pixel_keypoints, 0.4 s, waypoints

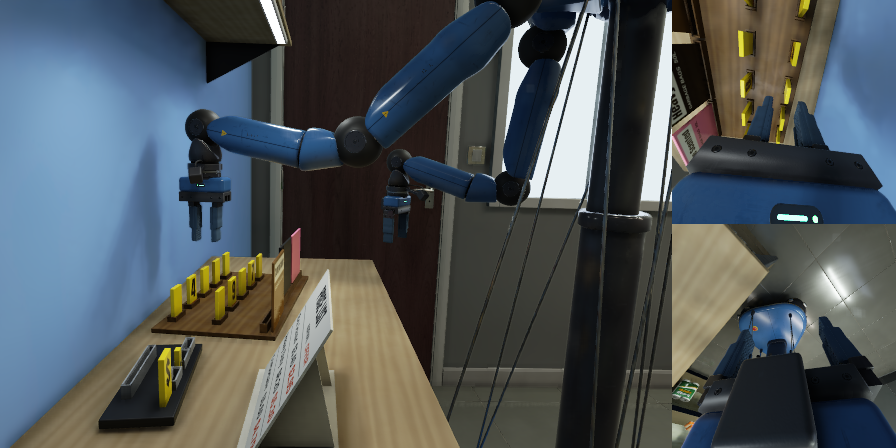R 181 37 1361, -3 99 16, 52 -12 84, 94. L -276 23 955, -3 99 16, -99 -4 10, 32. Base. Camera 326, 3 -99 -16

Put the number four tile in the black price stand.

R560458500 L357442454347528455371530455 B500500500
